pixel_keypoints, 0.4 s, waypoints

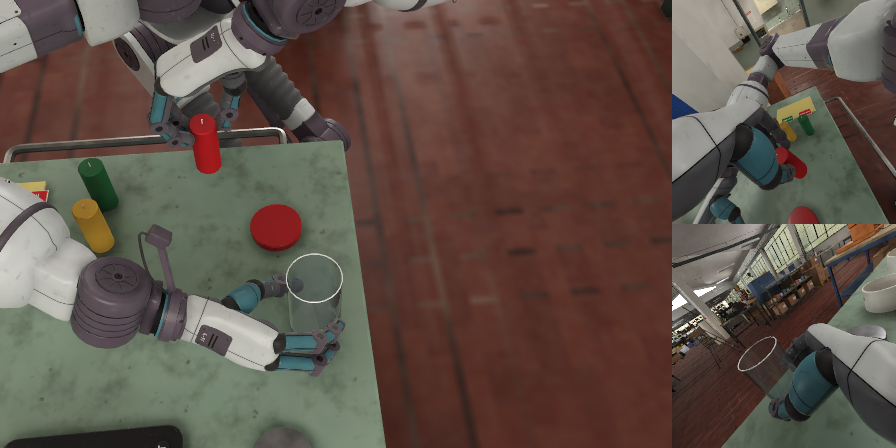R -34 112 878, 68 -18 71, 62 65 -43, 63, tips 22 16 153, 30 100 155, 6 100 154. L -174 -133 871, -8 52 85, 95 -22 23, 27, tips 22 -34 153, 30 -81 154, 5 -83 154. Camera 845, 1 -56 -83

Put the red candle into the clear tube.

R404667500459599496490653504t501521497i500487499m500491498 L411280469410365476387374472t501484496i499510497m501507498
